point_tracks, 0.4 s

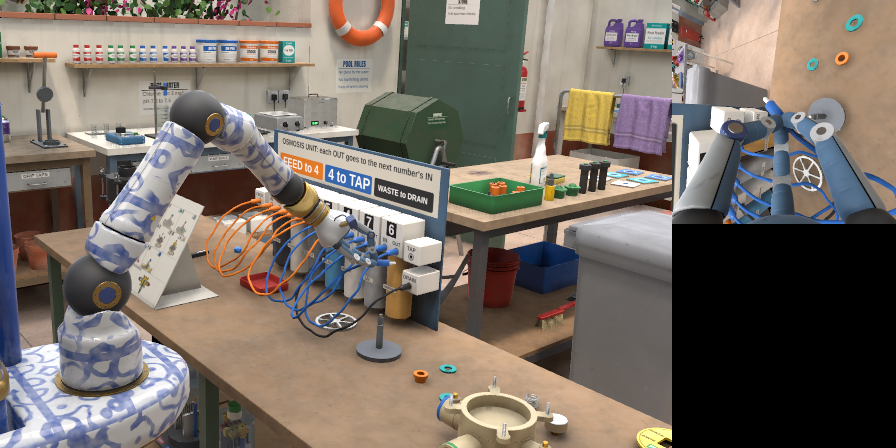R 75 80 1639, 72 63 28, -68 73 10, 0, tips 0 -9 145, 7 1 148, -8 1 148. Base. Camera 741, 4 -96 -26
0: (329.8, 224.9, 1.606)
1: (371.8, 255.4, 1.638)
2: (365.6, 262.0, 1.640)
3: (0.000, -0.009, 0.145)
4: (0.007, 0.001, 0.148)
5: (-0.008, 0.001, 0.148)
base: (0.000, 0.000, 0.000)

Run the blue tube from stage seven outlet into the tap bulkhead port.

0: (347.3, 227.5, 1.637)
1: (382.1, 251.7, 1.704)
2: (377.2, 258.7, 1.702)
3: (0.000, -0.003, 0.142)
4: (-0.010, -0.006, 0.138)
5: (0.008, -0.005, 0.139)
